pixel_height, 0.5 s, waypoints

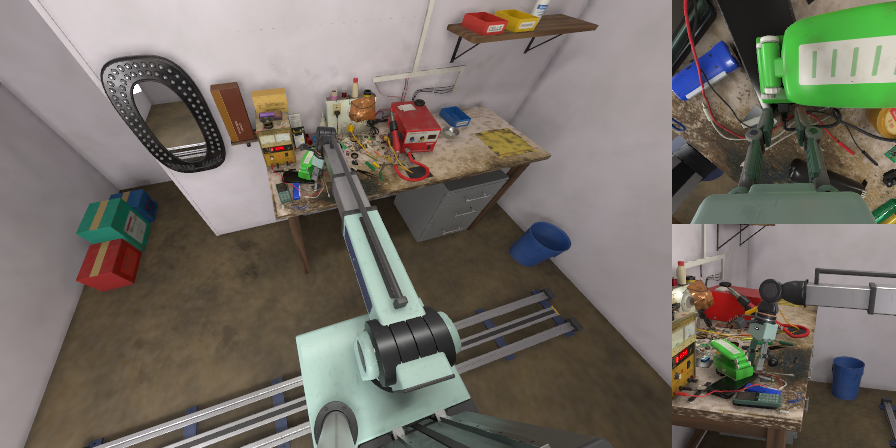R -94 739 824, -23 97 9, 35 0 94, 28. Camera 780, 0 81 58, 100 0 0

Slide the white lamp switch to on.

R314161118511503488500
